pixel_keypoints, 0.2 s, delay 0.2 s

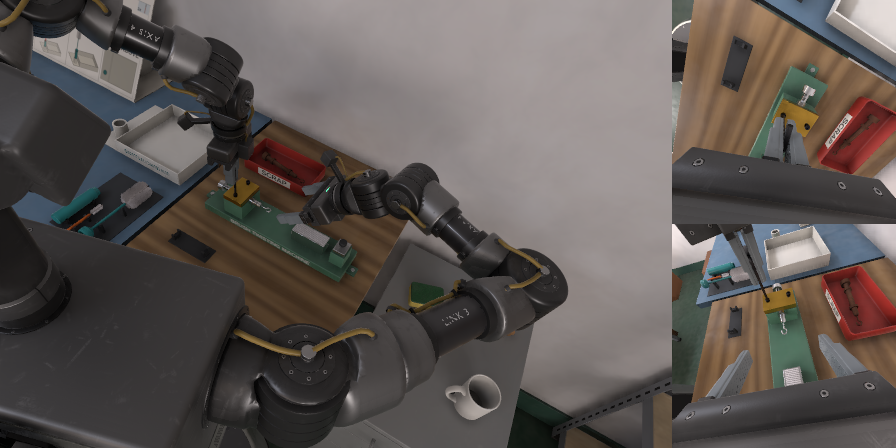R -87 -44 886, -77 6 64, 47 -63 62, 93. L -229 -104 891, -16 62 77, 27 -72 64, 5. Base. Camera 790, 16 -63 -76

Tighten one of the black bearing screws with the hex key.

R501461500 L396361504402426498394427509 B500500500
